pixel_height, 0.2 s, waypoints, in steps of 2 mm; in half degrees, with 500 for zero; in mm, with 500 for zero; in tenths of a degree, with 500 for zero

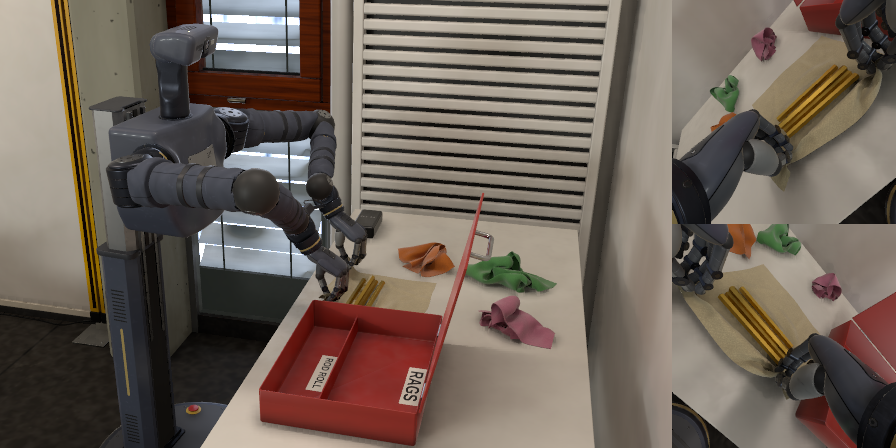R -13 898 1743, -10 99 0, 99 10 -4, 0, tips 15 43 123, 22 55 126, 5 53 125, -12 49 122, -28 51 109. L 38 898 1928, -4 100 2, -90 -5 44, 0, tips 15 -43 123, 21 -54 125, 3 -51 124, -12 -48 121, -28 -49 109. Base. Camera 1747, 0 38 93, 100 0 0

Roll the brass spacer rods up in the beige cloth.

R330292427500500503500t502516493i499489496m500496498r500500500l500500500 L349261427501500503500t502483493i499512495m501504498r500500500l500500500 B500500500
